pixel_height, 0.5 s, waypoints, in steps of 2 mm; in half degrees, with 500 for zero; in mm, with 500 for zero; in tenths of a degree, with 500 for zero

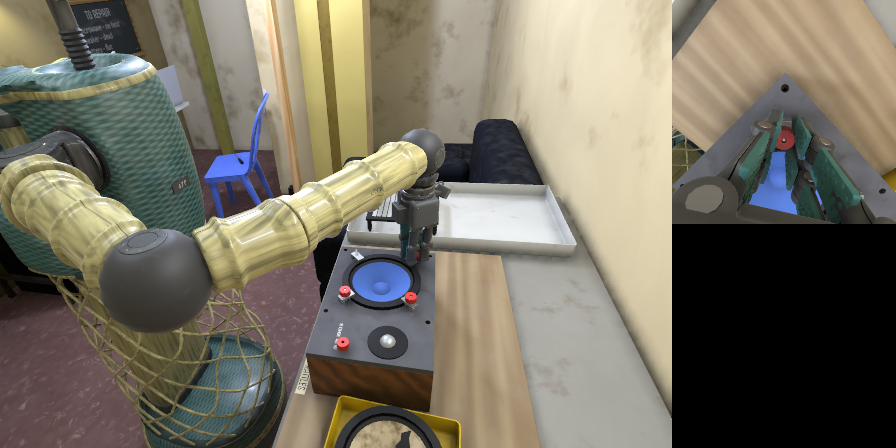R 129 519 645, -1 100 0, 29 1 -96, 15. Base. Camera 1551, -5 56 83, 100 8 0

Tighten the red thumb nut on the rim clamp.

R414251516499615500485
